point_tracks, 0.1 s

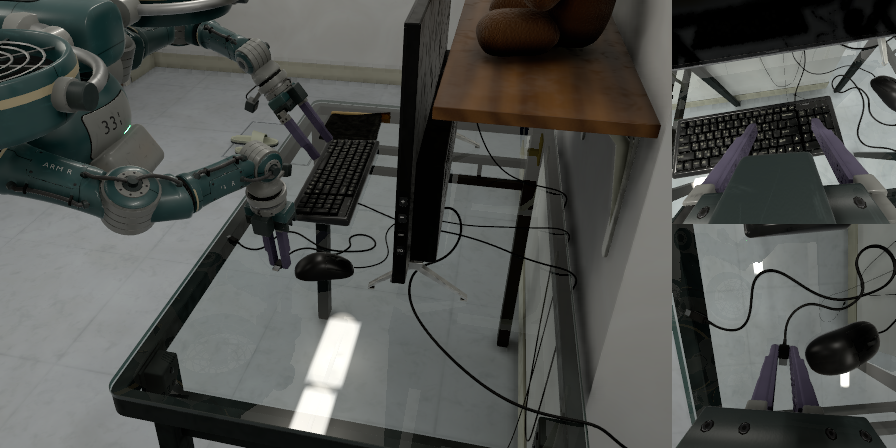R -105 67 1205, 8 74 67, 92 20 -33, 14. L -33 -169 1376, 60 76 27, -29 51 -81, 80. Camera 713, -1 -85 -53
0: (269.2, 210.8, 1.124)
1: (270.7, 257.0, 1.211)
2: (287.1, 261.1, 1.199)
10: (284.8, 98.3, 1.344)
11: (312.1, 153.8, 1.335)
12: (326.6, 134.4, 1.416)

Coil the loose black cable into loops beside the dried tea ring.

0: (269.3, 210.0, 1.122)
1: (273.8, 258.0, 1.204)
2: (283.6, 260.3, 1.198)
10: (284.8, 98.3, 1.344)
11: (312.1, 153.8, 1.335)
12: (326.6, 134.5, 1.416)
